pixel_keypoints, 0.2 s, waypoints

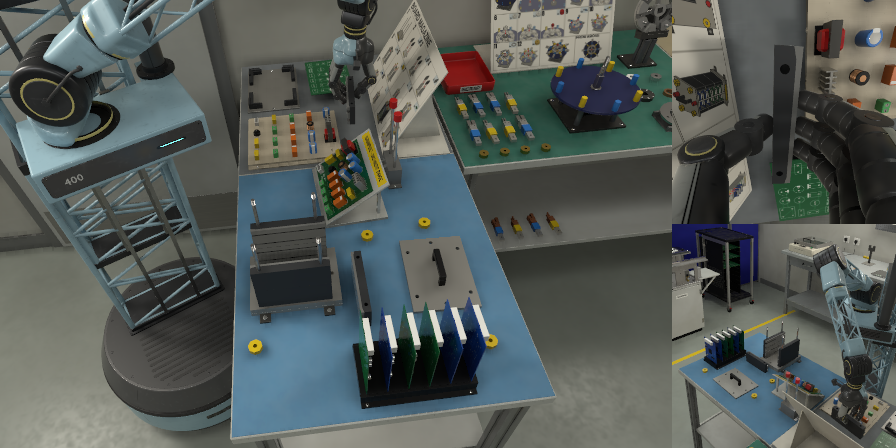R 42 -389 1436, -4 66 75, -100 -2 -4, 17, tips 0 -21 175, 30 19 178, 0 19 178, -30 19 178. Base. Camera 928, -4 -66 -75

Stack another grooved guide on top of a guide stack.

R513234450515293452506293454t500523490i500488496m500488495r500487496 B500500500
